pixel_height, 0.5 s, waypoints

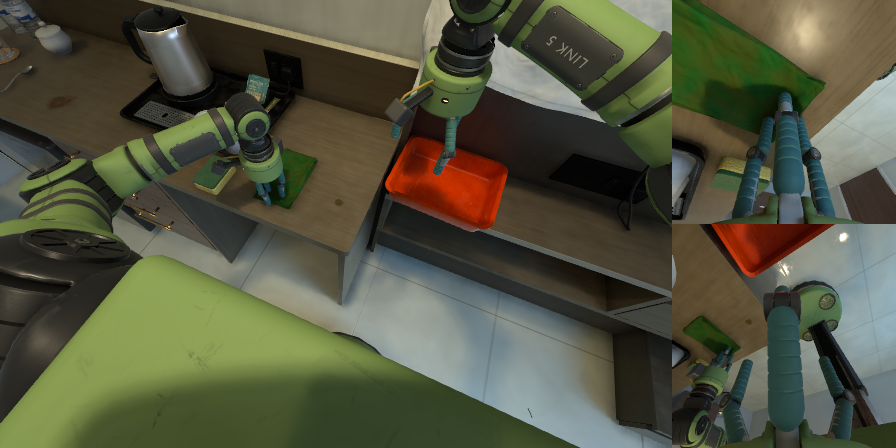R 156 353 350, 0 100 0, 92 0 -40, 102. L -158 568 404, -1 100 -1, 58 0 -81, 32. Camera 586, 0 87 49, 100 0 0

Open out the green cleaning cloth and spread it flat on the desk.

R426145233500500500501 L269195016498495501480
